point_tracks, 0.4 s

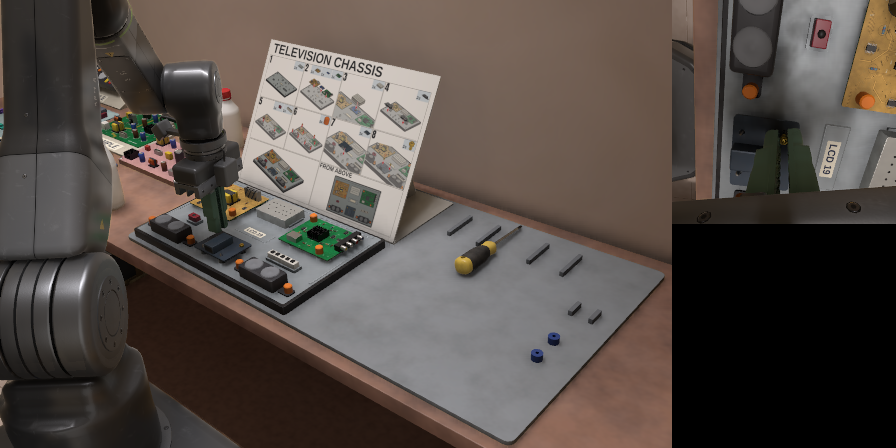R -188 -3 1213, 7 86 50, 48 -47 74, 6. Base. Camera 1355, -7 -86 -50
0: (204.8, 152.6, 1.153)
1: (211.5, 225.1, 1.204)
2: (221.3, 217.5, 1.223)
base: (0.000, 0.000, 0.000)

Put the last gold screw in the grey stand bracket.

0: (206.1, 158.5, 1.158)
1: (213.9, 229.5, 1.211)
2: (221.4, 223.6, 1.226)
